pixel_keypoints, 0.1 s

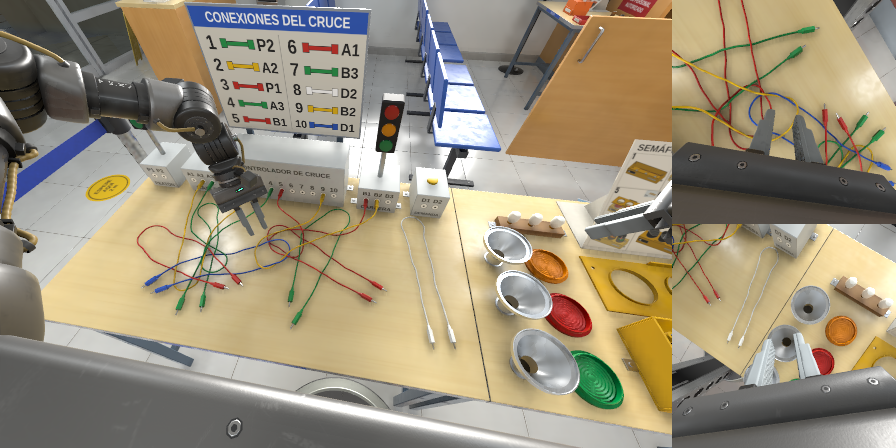R 432 4 407, -25 30 92, 81 -46 36, 26. L -197 8 623, 27 84 46, -81 46 -37, 25. Base. Camera 617, 0 -62 -78

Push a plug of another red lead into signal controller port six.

R874458500 L399437500412509500428497500 B500500510
